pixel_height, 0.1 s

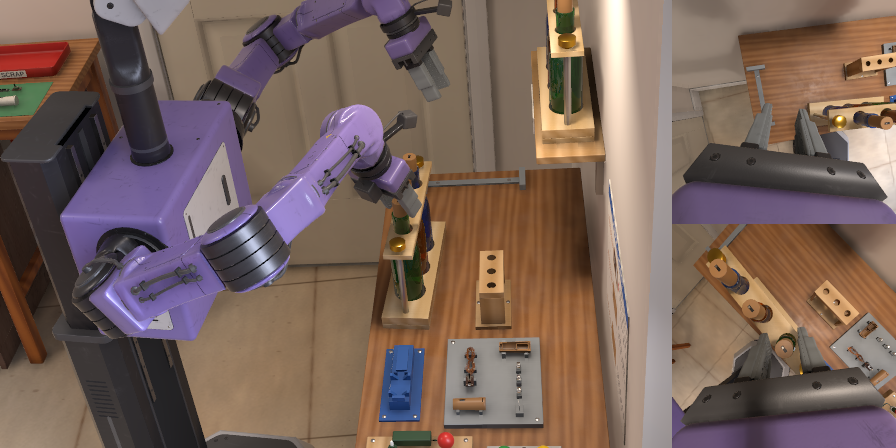R -34 1075 1479, 29 90 33, 76 0 -65, 38. L 47 1036 1766, 38 91 -18, -43 0 -90, 34. Base. Camera 1288, -8 60 80, 99 13 0

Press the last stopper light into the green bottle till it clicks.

R400202213 L435087252 B500500500
